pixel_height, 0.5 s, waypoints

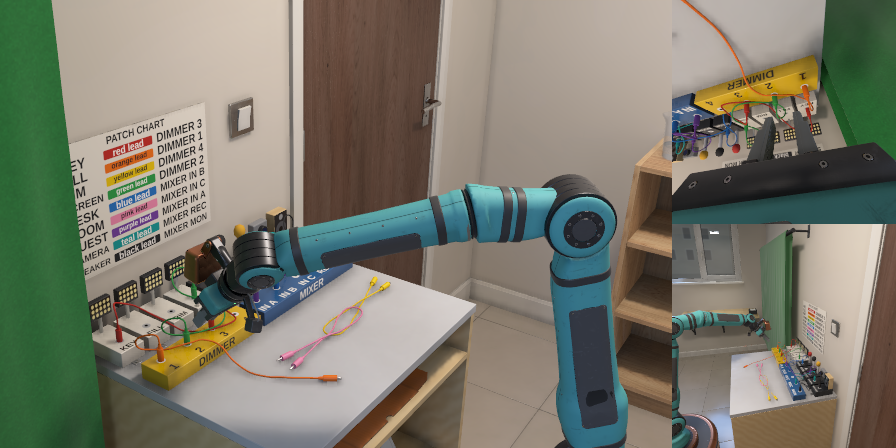R -237 802 1325, -51 76 40, -62 0 -78, 26. Camera 949, 1 41 91, 100 -2 0

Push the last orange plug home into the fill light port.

R277296182471495462500
